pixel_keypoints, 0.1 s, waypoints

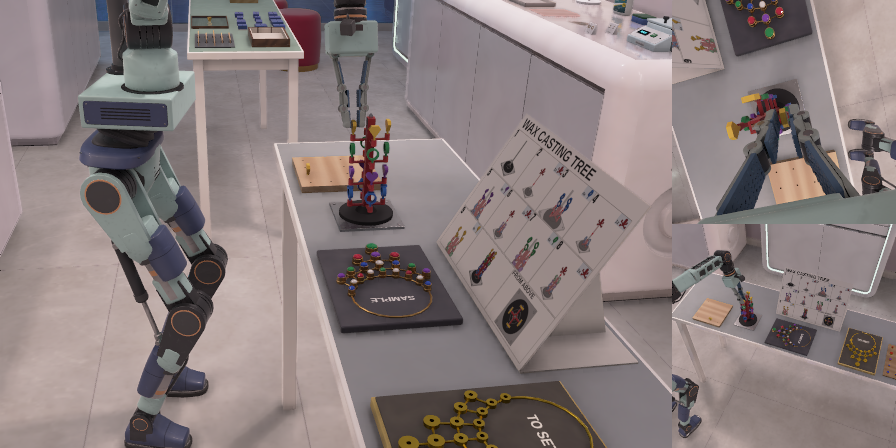R 35 -211 1463, 4 98 17, -98 6 -16, 15. Base. Camera 658, 3 -90 -43

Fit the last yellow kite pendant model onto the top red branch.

R515247500526339500506340500 B500500500
